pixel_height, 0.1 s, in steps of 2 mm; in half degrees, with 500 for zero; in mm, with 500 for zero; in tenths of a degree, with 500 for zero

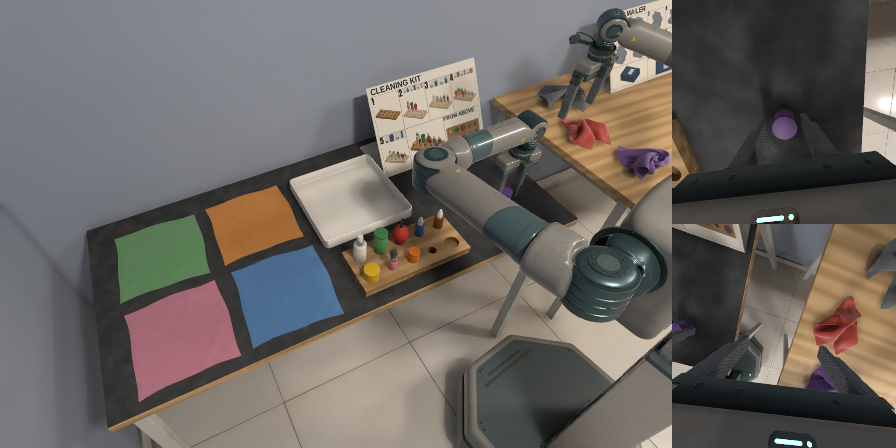R 742 810 1198, 0 100 0, 83 0 56, 128. L 499 975 975, 0 100 0, 91 0 42, 60. Base. Camera 1810, -3 75 66, 100 4 0

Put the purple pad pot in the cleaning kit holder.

R576106500500500500500 L504194418500500500496
